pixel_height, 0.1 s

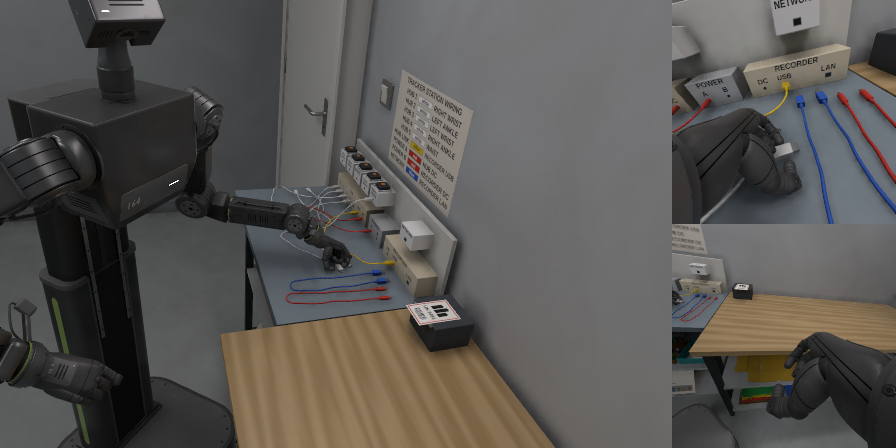R -324 663 580, 9 85 52, 99 0 -16, 14, tips 14 20 90, 14 58 91, 6 36 62, -8 34 55, -18 33 50. L 93 841 1203, 27 88 -40, -85 2 -53, 15, tips 14 -20 91, 14 -57 91, 6 -37 63, -9 -34 55, -18 -33 50. Base. Camera 843, 5 49 87, 100 -10 0

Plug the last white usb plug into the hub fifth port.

R100378180500500500500t500500500i500500500m500500499r500500499l500500500 L337269001498502502501t499500499i498499501m500500500r500500500l500500500 B500500500
